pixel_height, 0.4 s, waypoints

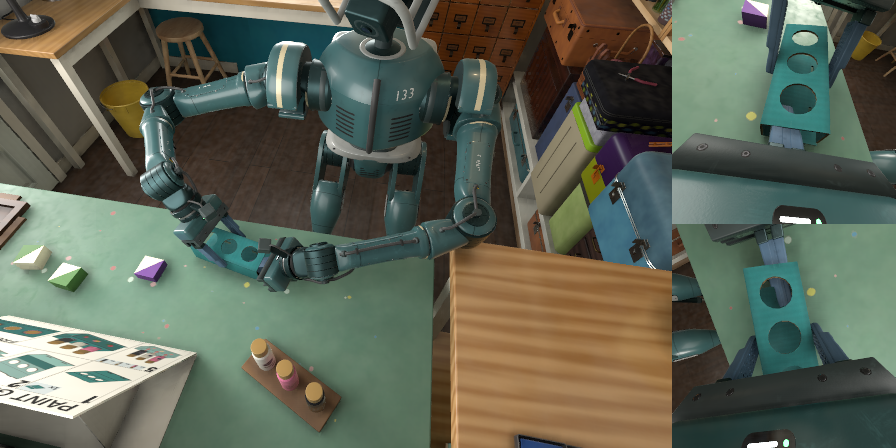R -238 688 435, 47 86 -19, -37 -1 -93, 71. L -183 708 402, -77 58 28, 35 1 94, 0. Base. Camera 725, 1 81 59, 100 -1 0

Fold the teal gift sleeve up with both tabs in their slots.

R228249035499501500492 L257265022498502495501 B500500500
